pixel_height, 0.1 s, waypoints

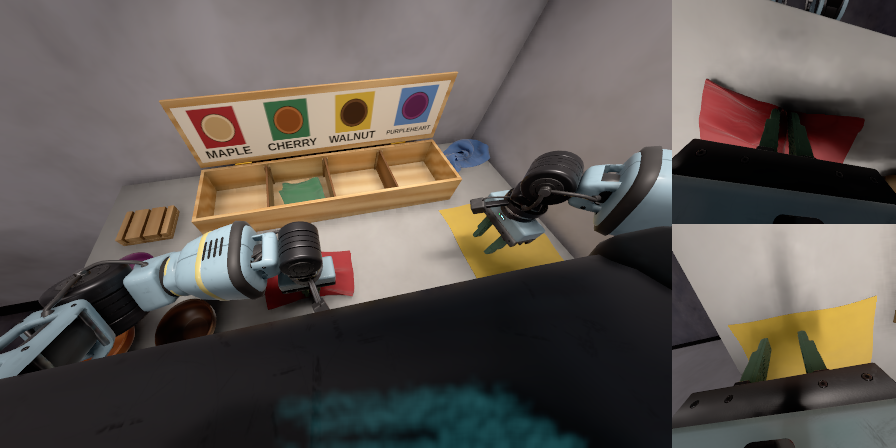R 365 476 278, 1 100 -1, -20 1 98, 39. L -59 537 175, 0 100 -1, -98 0 -19, 13. Base. Head -12 55. Camera 551, 0 82 57, 100 0 0

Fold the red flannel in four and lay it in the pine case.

R484240075 L310289021500499499515 B500500500 E498498
